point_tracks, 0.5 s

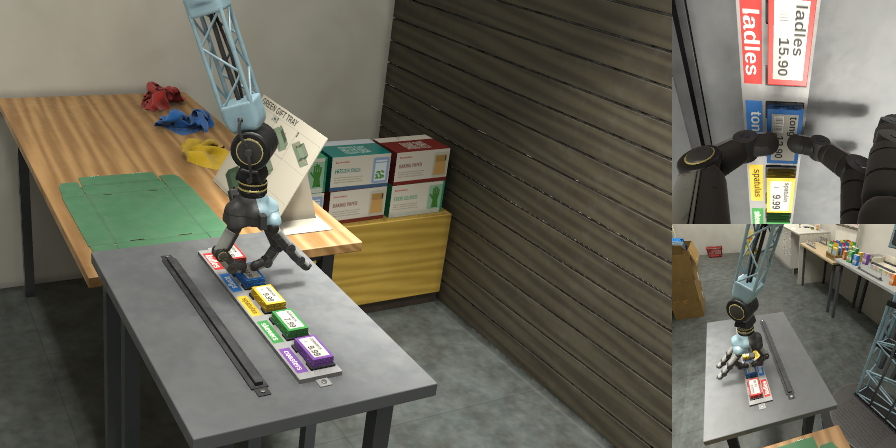R -184 97 1793, -8 91 40, 88 -12 45, 9, tips 0 -18 156, 30 120 161, 0 14 159, -30 119 162. Camera 846, 10 -91 -39
0: (250.2, 217.1, 1.745)
1: (241.6, 270.0, 1.787)
2: (254.2, 268.0, 1.800)
3: (0.000, -0.018, 0.156)
4: (0.030, 0.120, 0.161)
5: (0.000, 0.014, 0.159)
6: (-0.030, 0.119, 0.162)

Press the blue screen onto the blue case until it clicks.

0: (248.7, 226.7, 1.753)
1: (239.8, 279.1, 1.794)
2: (252.9, 277.0, 1.808)
3: (0.000, -0.019, 0.157)
4: (0.030, 0.121, 0.160)
5: (0.000, 0.014, 0.160)
6: (-0.030, 0.118, 0.162)
